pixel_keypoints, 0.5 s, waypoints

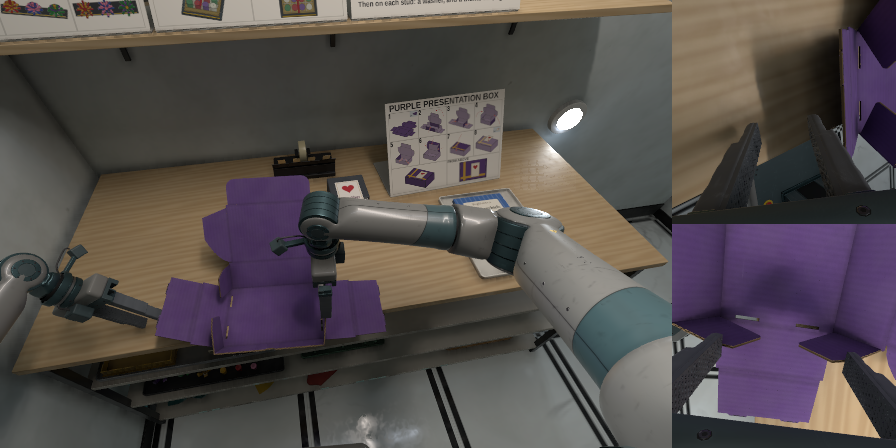R -28 151 765, 0 64 77, -9 -77 63, 123. L -444 224 760, 53 50 69, 84 -43 -33, 48. Base. Camera 1577, 0 -65 -76

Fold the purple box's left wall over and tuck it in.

R487560508490646502487562509 L261613500 B500500500
